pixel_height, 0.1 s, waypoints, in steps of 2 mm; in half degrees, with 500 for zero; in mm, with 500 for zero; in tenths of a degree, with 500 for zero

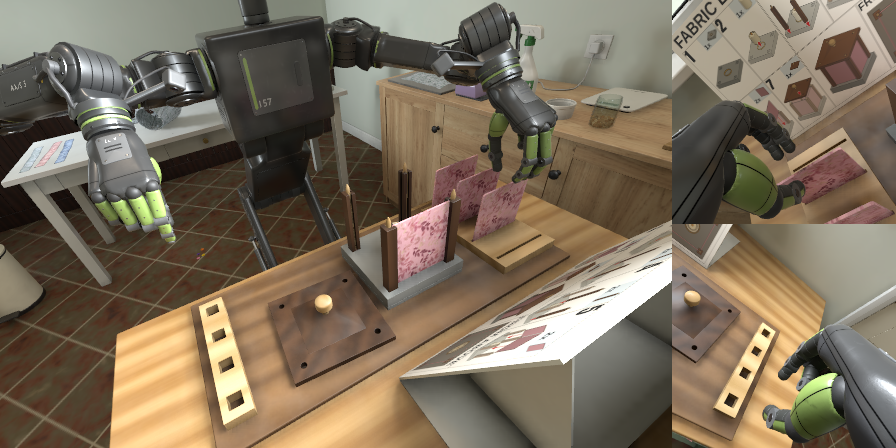R -276 249 374, 0 100 0, 46 0 -89, 17, tips 15 24 125, 15 69 125, 6 43 74, -10 40 66, -22 39 60. L 261 284 496, 0 100 0, -46 0 89, 29, tips 15 -25 124, 23 -69 125, 6 -69 125, -10 -40 66, -21 -39 59. Base. Camera 1277, -7 59 81, 99 12 0

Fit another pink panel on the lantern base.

R166226514500500500501t500499500i500500500m500500500r500500500l500500500 L508172493500500500499t500500500i499501500m500500500r499500500l500500499 B500500500
